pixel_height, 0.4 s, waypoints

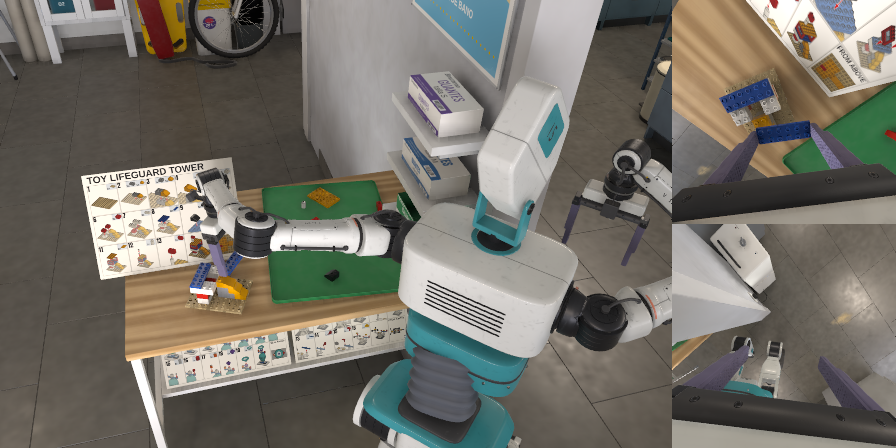R 635 942 1069, 0 100 0, 84 0 -54, 128. L -266 1143 1226, 12 99 -4, 36 -1 93, 95. Base. Camera 1246, 1 64 77, 100 -2 0

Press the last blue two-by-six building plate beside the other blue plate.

R594247303500500500500 L212269093499475501490 B500500500
